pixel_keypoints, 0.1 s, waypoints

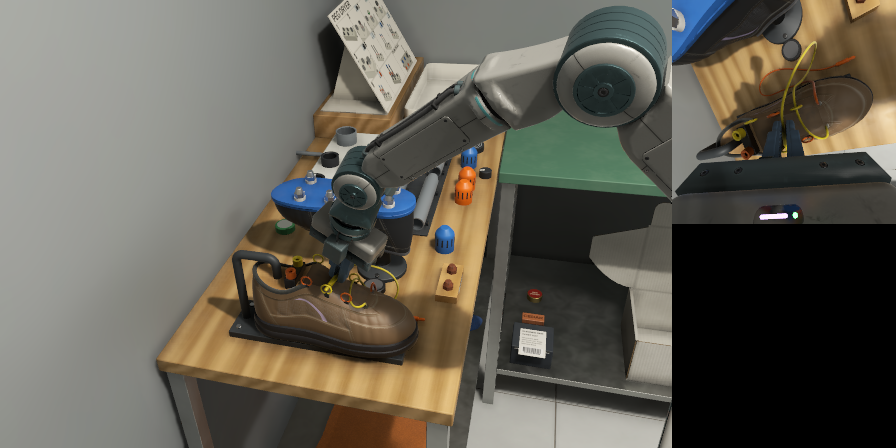R 6 79 1056, -14 64 76, 81 51 -29, 6. Camera 786, -6 -83 -55

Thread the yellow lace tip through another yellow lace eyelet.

R511507496490575489501584493
